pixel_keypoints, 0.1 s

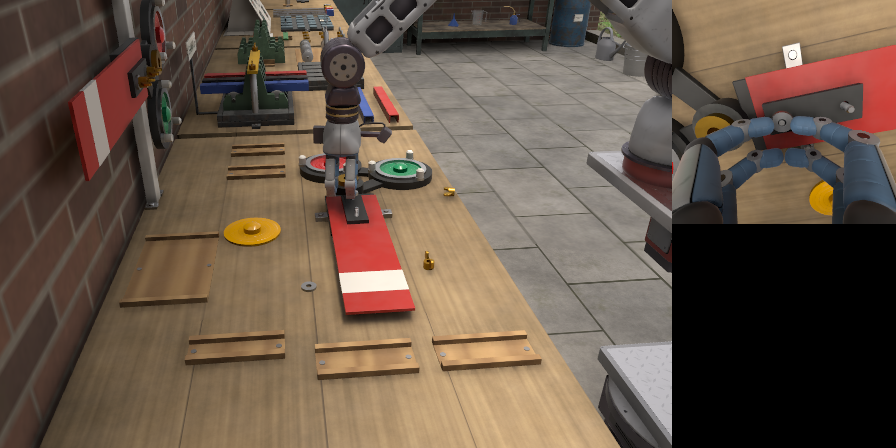R 12 -58 1145, 0 89 46, -9 46 -88, 16, tips 18 -17 132, 18 15 132, -18 8 129, -18 -9 129. Base. Camera 522, -1 -88 -47

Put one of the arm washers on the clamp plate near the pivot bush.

R505371504506455501504465506t500500499i500500500m500500500r500500500 B500500500
